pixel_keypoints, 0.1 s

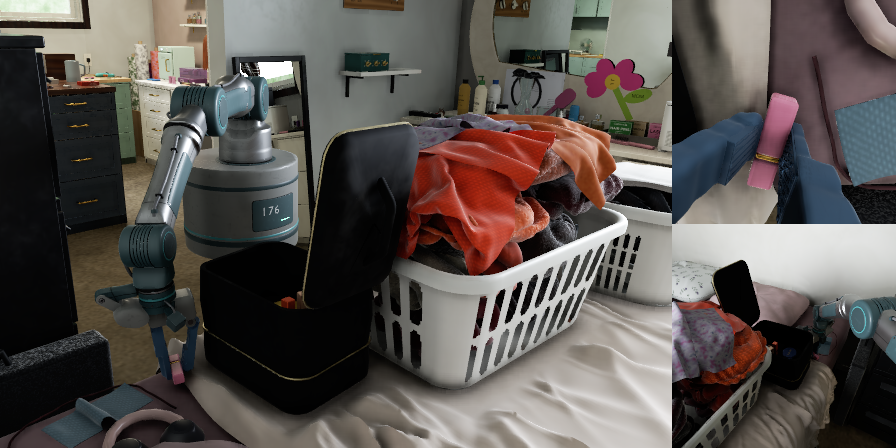R -307 270 1092, 6 94 35, -93 18 -33, 19. Camera 647, 2 -95 -32

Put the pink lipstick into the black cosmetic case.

R322601488340685487324692488
